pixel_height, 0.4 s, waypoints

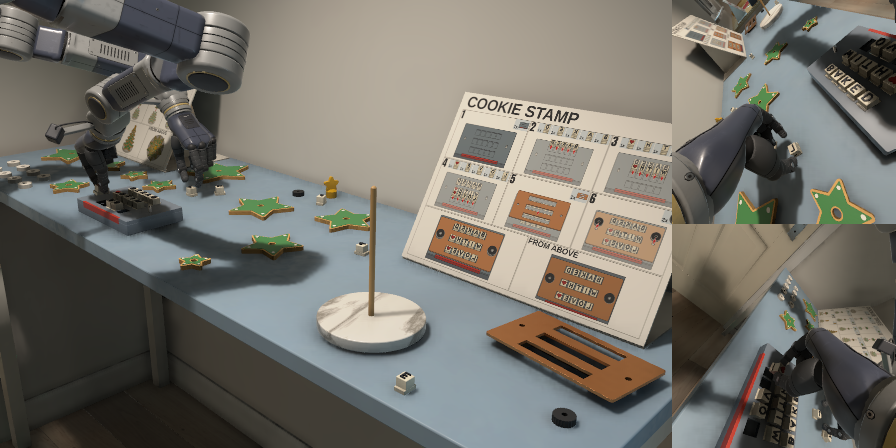R -457 407 1338, 5 97 23, -68 -14 72, 2, tips 16 36 124, 16 61 125, 6 45 62, -11 43 56, -22 42 51. L -309 436 1475, 0 100 1, -69 0 73, 21, tips 15 -22 124, 15 -72 125, 7 -43 74, -10 -40 66, -22 -39 59. Base. Camera 473, 0 34 94, 100 0 0

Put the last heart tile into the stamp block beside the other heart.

R102192050501497500498t501516494i502484494r501499500l501499501 L190178037500500500501t500500500i500500500m500500500r500500499l500500500 B500500500
